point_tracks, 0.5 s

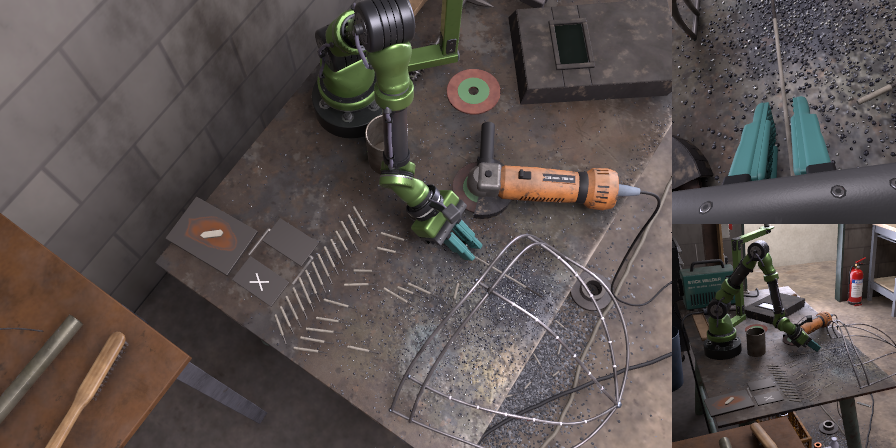R 257 48 1284, 68 62 39, -57 78 -27, 18. Camera 1249, -10 -39 -92
0: (430.1, 208.5, 1.237)
1: (473.7, 240.2, 1.289)
2: (463.7, 255.6, 1.280)

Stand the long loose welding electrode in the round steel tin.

0: (432.1, 211.6, 1.244)
1: (475.4, 243.2, 1.296)
2: (465.4, 258.5, 1.286)
